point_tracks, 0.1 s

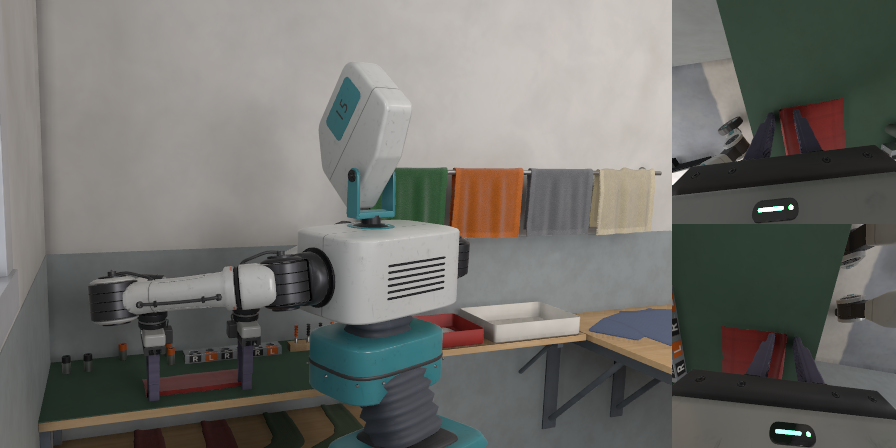R -230 395 1568, -5 98 19, 35 19 -92, 34. L -438 401 1490, -4 98 19, -35 -19 92, 34. Base. Camera 609, 2 -99 -13
0: (244.5, 334.7, 1.545)
1: (241.3, 375.3, 1.593)
2: (246.0, 384.4, 1.543)
10: (151.6, 343.0, 1.467)
11: (151.3, 385.4, 1.515)
12: (153.2, 395.4, 1.465)
base: (0.000, 0.000, 0.000)

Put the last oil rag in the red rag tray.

0: (244.4, 334.7, 1.546)
1: (241.5, 375.7, 1.591)
2: (245.7, 383.9, 1.546)
10: (151.6, 343.6, 1.466)
11: (151.4, 386.4, 1.511)
12: (153.1, 395.5, 1.466)
